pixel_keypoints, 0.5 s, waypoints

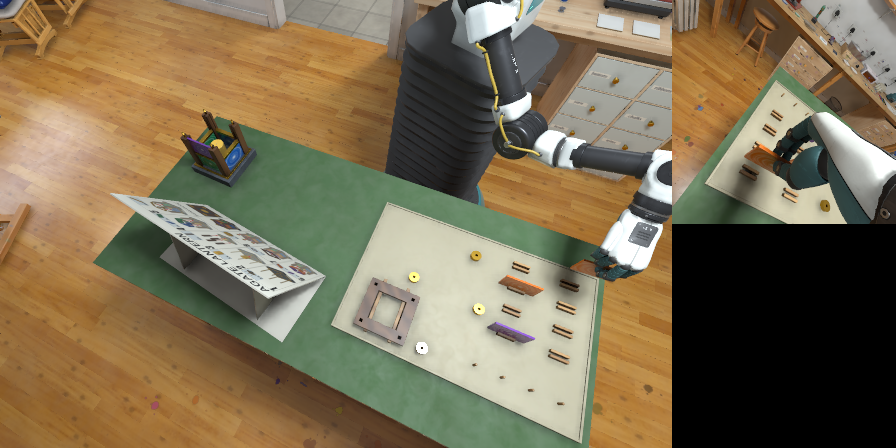R 570 92 698, 4 47 88, -43 80 -41, 0, tips 15 39 124, 24 54 125, 7 55 125, -10 43 55, -22 42 51. Base. Camera 823, -4 -47 -88

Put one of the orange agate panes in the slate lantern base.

R820521470773553473773562476t501513495i499493498m499495498r500500500l500500500 B500500500
